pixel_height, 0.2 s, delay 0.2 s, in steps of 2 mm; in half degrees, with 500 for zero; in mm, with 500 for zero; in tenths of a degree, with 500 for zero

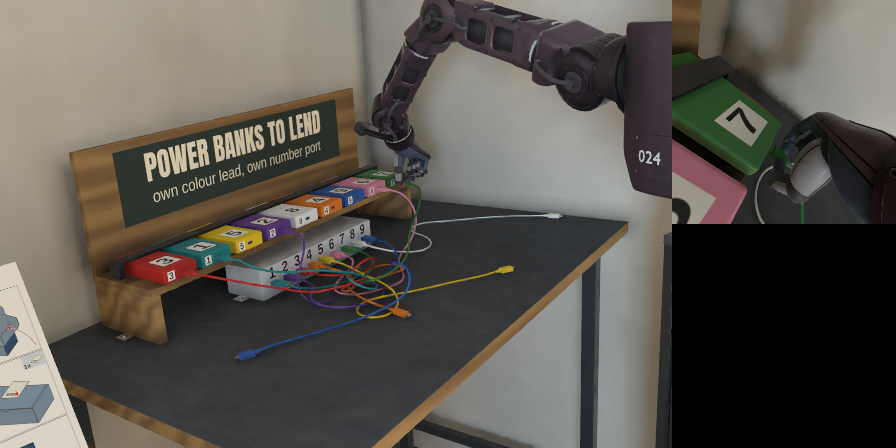R 124 389 1554, -9 100 1, 64 5 77, 2, tips 16 28 90, 17 48 91, 5 38 53, -9 36 47, -18 36 43. Base. Camera 1322, -2 29 96, 100 9 0

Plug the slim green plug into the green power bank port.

R404184468517500507498t502517491i501484490m500500500r500500500l500500500
